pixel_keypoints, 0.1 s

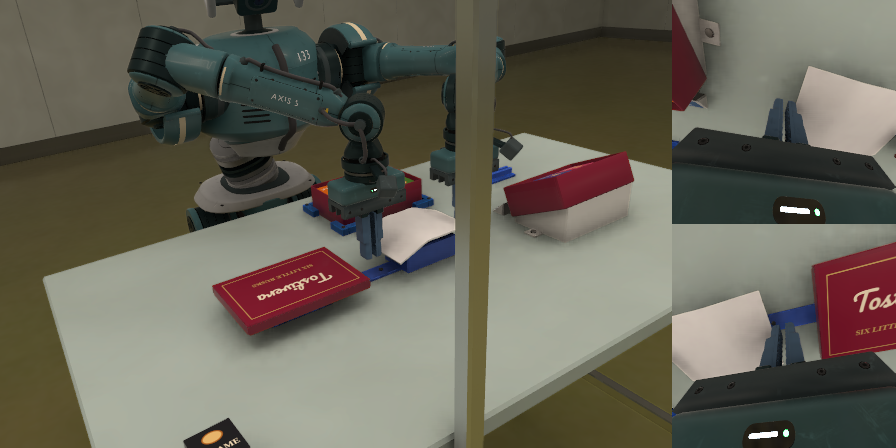R 54 39 907, 8 91 41, -86 27 -44, 7. L 219 -16 993, 8 90 42, -85 28 -45, 6. Base. Camera 469, -8 -90 -42

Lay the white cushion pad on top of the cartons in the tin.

R530427501543530502526538500 L625386499617490497631483500 B500500500
